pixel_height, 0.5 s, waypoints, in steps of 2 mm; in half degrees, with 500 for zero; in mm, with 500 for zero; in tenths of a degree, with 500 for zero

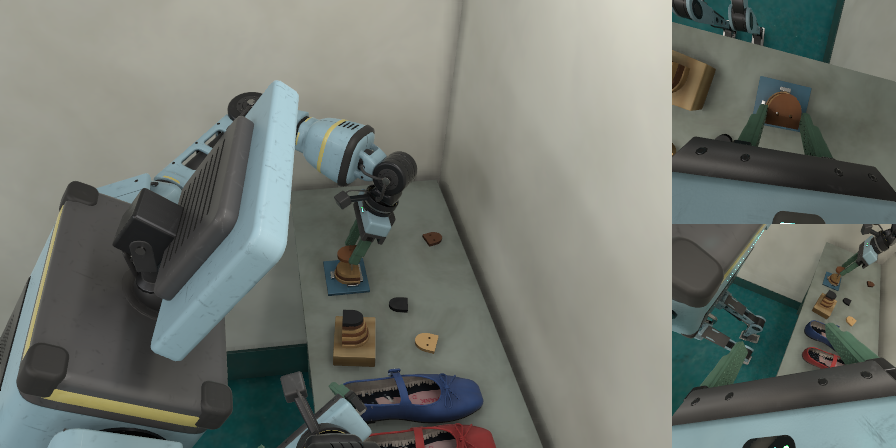R -46 740 457, -25 66 71, 76 -32 57, 110. L 33 939 987, -37 93 -5, -13 0 99, 45. Base. Camera 1800, 0 66 75, 100 0 0

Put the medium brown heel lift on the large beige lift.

L352252426500500500490 B500500500
